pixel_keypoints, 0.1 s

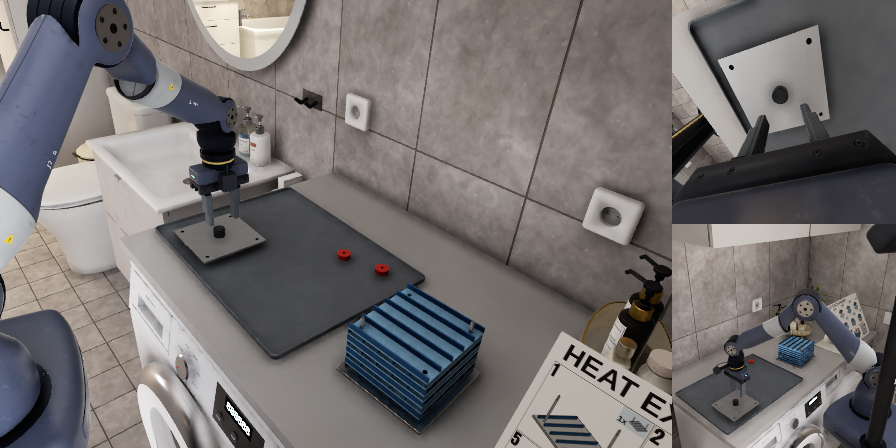R -244 -18 1056, -5 86 50, 77 -29 58, 48. Base. Camera 618, 5 -86 -51

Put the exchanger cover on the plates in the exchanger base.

R379409512368492512396479511 B500500500
